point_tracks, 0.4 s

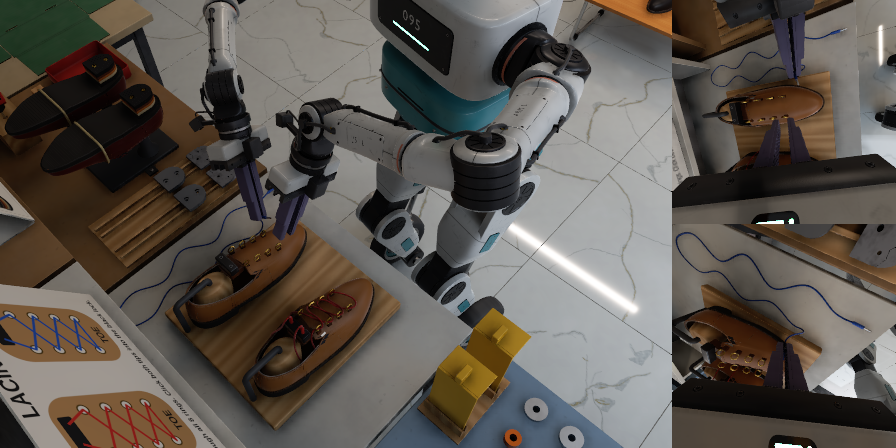R -159 -23 1237, 19 89 41, 54 -45 72, 4. L -96 10 1139, -29 68 68, 67 -36 65, 15. Base. Camera 1071, -4 -57 -82
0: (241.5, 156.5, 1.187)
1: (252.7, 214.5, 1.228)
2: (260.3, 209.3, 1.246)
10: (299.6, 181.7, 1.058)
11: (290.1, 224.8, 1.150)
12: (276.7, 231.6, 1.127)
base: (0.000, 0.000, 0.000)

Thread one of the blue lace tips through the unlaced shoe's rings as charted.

0: (236.4, 162.6, 1.183)
1: (245.2, 221.5, 1.219)
2: (252.8, 217.9, 1.232)
10: (288.5, 181.4, 1.082)
11: (281.0, 224.6, 1.173)
12: (267.6, 231.3, 1.151)
